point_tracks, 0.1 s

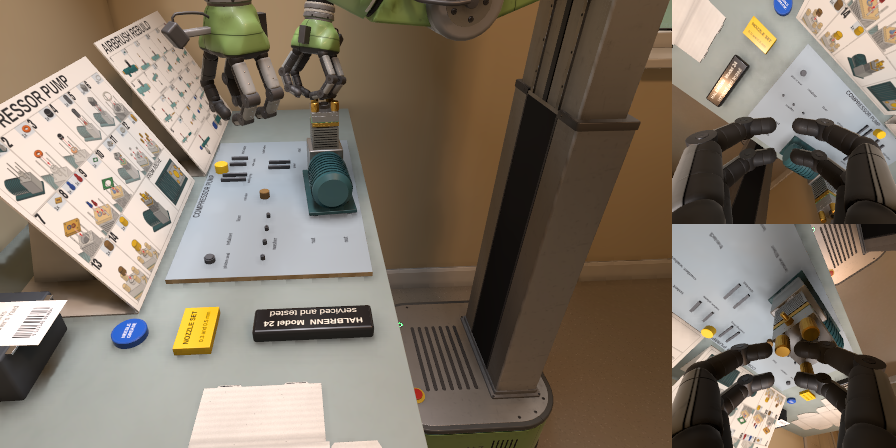R -54 -254 905, -13 93 33, 86 27 -43, 20, tips 18 -18 131, 18 18 131, -18 18 131, -18 -19 131. L -130 -147 624, 0 84 55, -69 -40 61, 15, tips 19 15 131, 18 -16 131, -18 -15 130, -18 15 130. Base. Camera 1278, 0 -84 -55
0: (315.6, 36.2, 0.866)
1: (300.5, 97.5, 0.914)
2: (316.9, 100.5, 0.896)
3: (0.018, -0.018, 0.131)
4: (0.018, 0.018, 0.131)
5: (-0.018, 0.018, 0.131)
6: (-0.018, -0.019, 0.131)
10: (231.5, 27.5, 0.558)
11: (235.9, 116.1, 0.634)
12: (249.7, 122.3, 0.613)
13: (0.019, 0.015, 0.131)
14: (0.018, -0.016, 0.131)
15: (-0.018, -0.015, 0.130)
16: (-0.018, 0.015, 0.130)
base: (0.000, 0.000, 0.000)

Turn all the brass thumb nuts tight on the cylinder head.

0: (315.6, 35.4, 0.865)
1: (301.7, 97.0, 0.911)
2: (315.5, 99.6, 0.897)
3: (0.019, -0.013, 0.131)
4: (0.018, 0.013, 0.131)
5: (-0.018, 0.013, 0.131)
6: (-0.018, -0.014, 0.131)
10: (231.5, 27.6, 0.558)
11: (235.9, 116.1, 0.634)
12: (249.7, 122.4, 0.613)
